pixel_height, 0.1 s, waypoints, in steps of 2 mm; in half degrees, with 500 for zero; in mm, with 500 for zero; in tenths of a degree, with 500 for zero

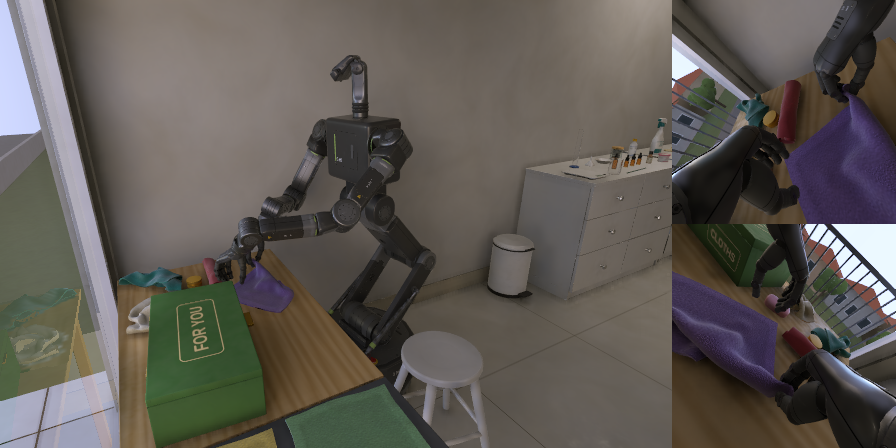R -320 675 1391, -1 100 0, -74 0 -67, 0, tips 16 45 122, 20 61 126, 4 54 124, -12 51 122, -27 53 110. L -350 644 1209, 0 100 0, 85 0 -53, 39, tips 15 -20 124, 21 -74 125, 4 -74 125, -13 -75 122, -28 -77 110. Base. Camera 1419, -1 35 94, 100 1 0

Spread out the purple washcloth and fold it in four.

R254262372500499500500t502521489i500481493m500495498r500501500l500501500 L230281378500500500498t500498500i500501500m500501500r500502499l500502500 B500500500
